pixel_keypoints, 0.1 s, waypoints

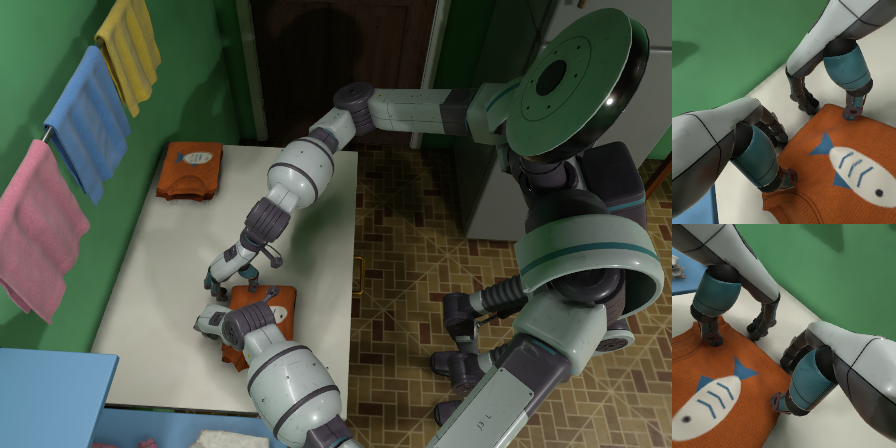R -257 173 1292, 4 64 77, -97 22 -13, 53, tips 21 22 153, 30 95 155, 6 95 155. L -262 272 1222, 5 53 84, 93 29 -23, 53, tips 21 -22 153, 30 -95 155, 6 -95 154. Base. Camera 1963, 1 -59 -81

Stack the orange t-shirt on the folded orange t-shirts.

R392558502417593502386604501t500500500i500500500m500500500 L381636502407673501380655502t500500500i500500500m500500500 B500500500
